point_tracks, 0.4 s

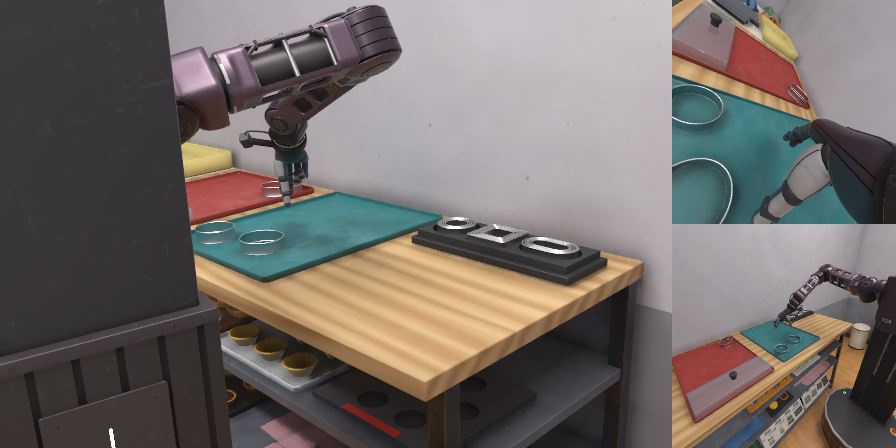R -96 -55 1372, 6 96 29, -8 -28 96, 81, tips 12 -11 103, 20 89 104, 5 90 105, -8 34 56, -18 33 50. Base. Camera 428, -5 -96 -29
0: (281.0, 134.1, 1.337)
1: (286.3, 201.3, 1.324)
2: (285.7, 188.7, 1.420)
3: (0.012, -0.011, 0.103)
4: (0.020, 0.089, 0.104)
5: (0.005, 0.090, 0.105)
6: (-0.008, 0.034, 0.056)
7: (-0.018, 0.033, 0.050)
base: (0.000, 0.000, 0.000)

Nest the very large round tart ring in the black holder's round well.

0: (227.3, 136.4, 1.353)
1: (238.0, 202.2, 1.342)
2: (229.6, 190.7, 1.434)
4: (0.020, 0.090, 0.104)
7: (-0.018, 0.033, 0.049)
